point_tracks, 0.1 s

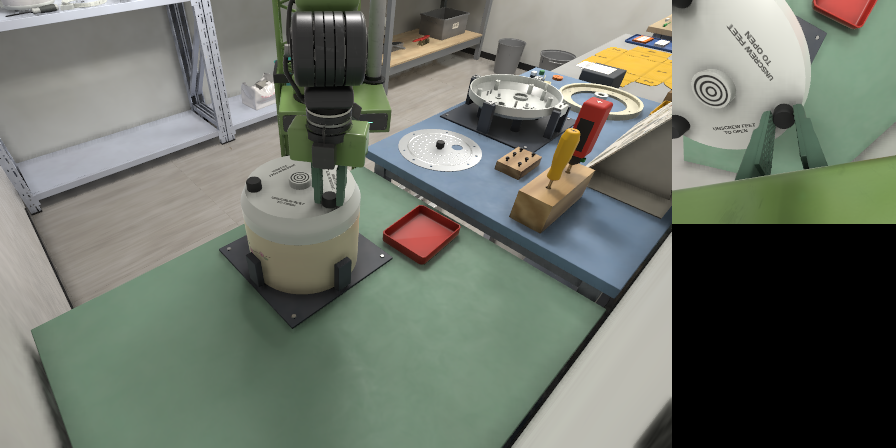R -10 -36 660, 0 75 66, 98 13 -14, 25. Base. Camera 585, 0 -75 -66
0: (328.2, 135.9, 0.581)
1: (315.5, 199.5, 0.663)
2: (342.0, 202.7, 0.656)
base: (0.000, 0.000, 0.000)

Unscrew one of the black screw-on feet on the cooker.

0: (328.2, 136.0, 0.581)
1: (318.3, 200.0, 0.662)
2: (339.1, 202.4, 0.657)
